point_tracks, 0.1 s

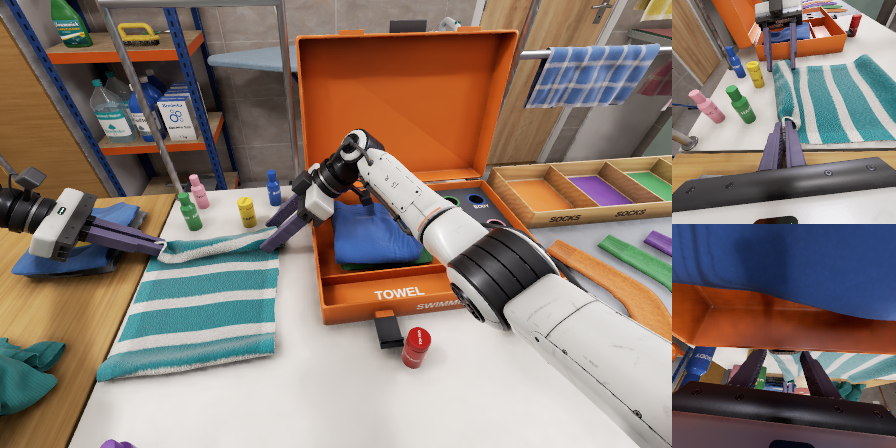R -136 22 640, -70 56 44, 2 63 -77, 61. L -353 44 604, 77 33 55, 23 66 -72, 6. Base. Head -5 42. Camera 1268, 0 -74 -67
0: (308.0, 199.1, 0.587)
1: (272.4, 221.4, 0.671)
2: (267.0, 247.1, 0.609)
10: (80.6, 225.9, 0.538)
11: (154.0, 250.4, 0.594)
12: (156.5, 241.0, 0.613)
base: (0.000, 0.000, 0.000)
head: (-0.088, 0.734)

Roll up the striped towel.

0: (307.8, 198.8, 0.589)
1: (272.2, 221.9, 0.671)
2: (267.2, 245.8, 0.612)
10: (80.5, 225.9, 0.538)
11: (154.0, 250.5, 0.594)
12: (156.5, 240.8, 0.613)
